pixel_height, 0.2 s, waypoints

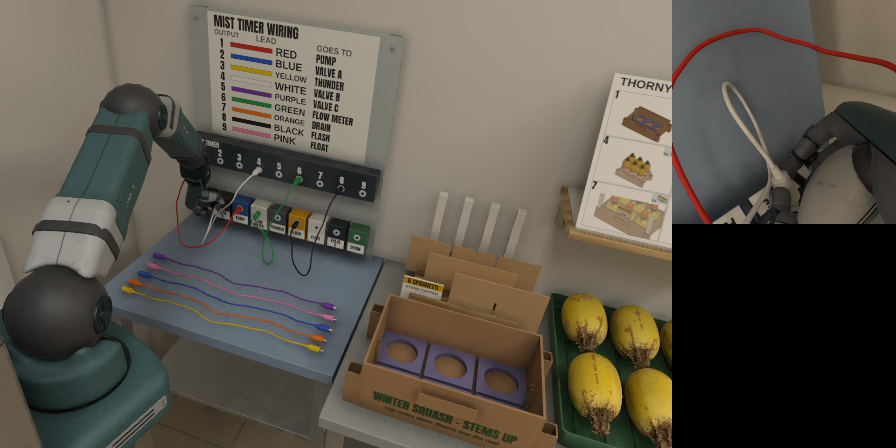R -262 702 1170, 60 68 41, -79 57 22, 2, tips 17 35 106, 19 57 108, 7 46 63. Camera 779, 4 52 85, 100 -9 0

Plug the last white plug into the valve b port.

R219210075492507503498t501508496i501492495m500500500
